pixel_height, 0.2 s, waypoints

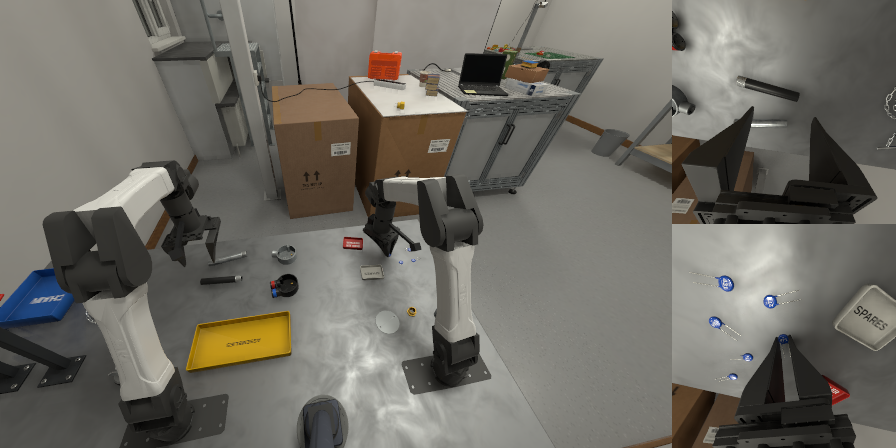R 179 638 533, 0 100 0, -71 0 -71, 13. L -381 538 421, 2 100 -5, -99 1 -17, 75. Camera 650, 0 69 73, 100 0 0

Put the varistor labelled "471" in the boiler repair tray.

R388252012500500500496
